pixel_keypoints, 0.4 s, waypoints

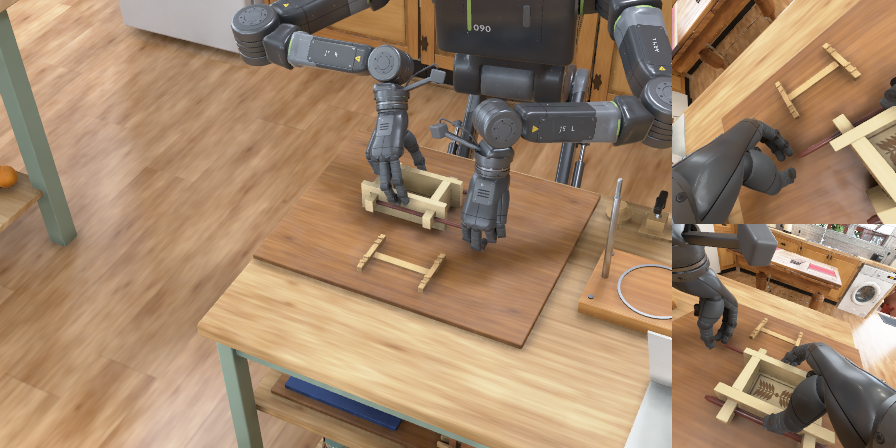R 140 -76 1867, 39 80 46, -47 60 -64, 77, tips 15 0 124, 24 93 125, 6 93 125, -10 40 66, -22 39 59. L 261 15 1789, 23 50 83, 37 -84 40, 16, tips 15 -31 124, 24 -62 126, 7 -62 125, -10 -40 66, -21 -39 59. Base. Camera 1251, -6 -75 -66

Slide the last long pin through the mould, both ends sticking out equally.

R550358500582419497564457503t500522500i499489500m500489499r500500500l500500499 L637450502649488502641516502t500501500m500500500r500500500l501500500 B500500500
